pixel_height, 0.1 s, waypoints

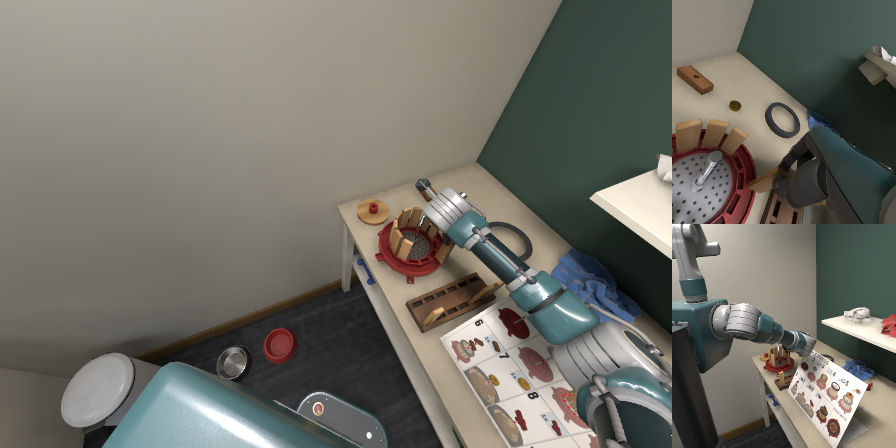R 316 596 392, 2 100 1, 92 -2 38, 0, tips 15 34 124, 16 53 126, 6 45 63, -10 42 56, -21 41 51. Base. Camera 762, 0 80 60, 100 0 0

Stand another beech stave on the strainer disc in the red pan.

R450229166501537499499t502515495i503486495m500500500r500500500l500500501 B500500500
